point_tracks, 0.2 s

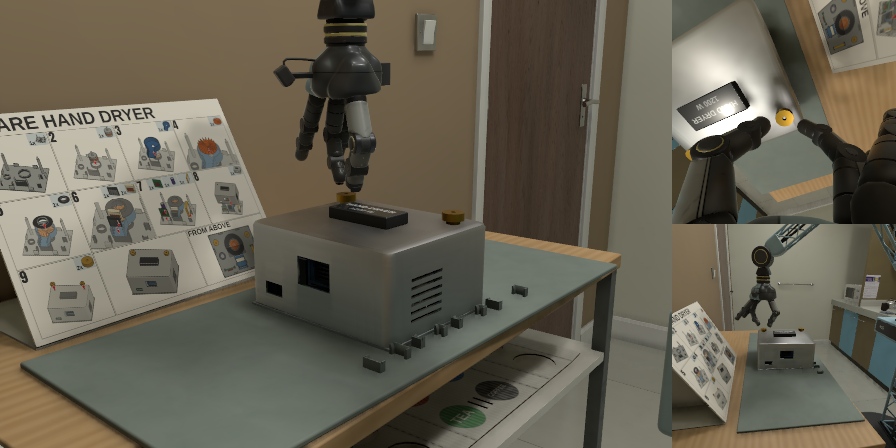R 15 -75 1014, 1 97 24, -33 -22 92, 36, tips 0 -31 176, 30 125 157, 0 29 178, -30 124 157. Camera 339, -1 -97 -24
0: (344.9, 85.4, 0.986)
1: (352.5, 173.7, 0.988)
2: (339.1, 167.8, 1.040)
3: (0.000, -0.031, 0.176)
4: (0.030, 0.125, 0.157)
5: (0.000, 0.029, 0.178)
6: (-0.030, 0.124, 0.157)

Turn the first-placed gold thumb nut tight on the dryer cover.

0: (345.1, 91.4, 0.988)
1: (350.5, 179.6, 0.989)
2: (341.5, 173.1, 1.043)
6: (-0.030, 0.125, 0.157)
